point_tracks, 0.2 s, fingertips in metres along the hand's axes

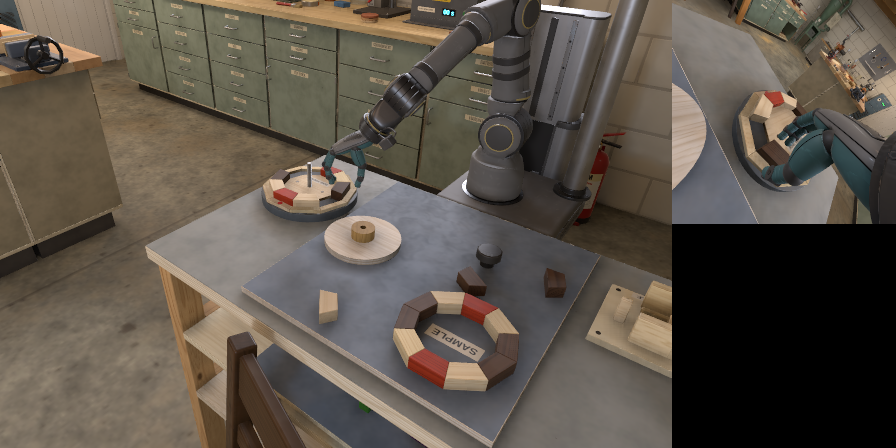R 18 -91 1001, -2 84 54, -95 -18 25, 42, tips 12 12 104, 17 67 105, 3 67 105. Base. Camera 535, 1 -84 -55
0: (345.6, 124.7, 0.937)
1: (358.1, 181.9, 0.993)
2: (329.7, 177.2, 1.009)
3 thumb: (0.012, 0.012, 0.104)
4 index: (0.017, 0.067, 0.105)
5 middle: (0.003, 0.067, 0.105)
base: (0.000, 0.000, 0.000)

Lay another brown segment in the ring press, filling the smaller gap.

0: (369.9, 133.2, 0.882)
1: (382.7, 192.0, 0.943)
2: (350.7, 188.7, 0.952)
3 thumb: (0.012, 0.011, 0.104)
